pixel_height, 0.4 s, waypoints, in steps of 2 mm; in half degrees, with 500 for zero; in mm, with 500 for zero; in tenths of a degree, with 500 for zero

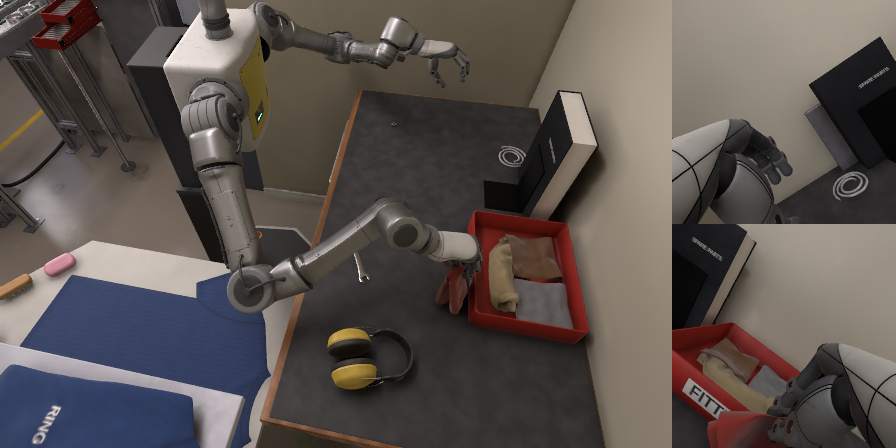R 289 767 486, 32 95 2, 94 -32 -9, 0, tips 16 38 136, 26 52 135, 7 55 138, -11 51 132. L 364 681 1122, 48 86 -15, -85 50 15, 45, tips 14 -20 134, 25 -81 135, 6 -81 135, -11 -82 132. Base. Camera 1820, -1 78 62, 100 1 0

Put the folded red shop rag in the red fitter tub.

R521283503500500499501t502518495i498493498m498492496r500500500 L452079570500500500500t500501500i500500500m500500500 B500500500
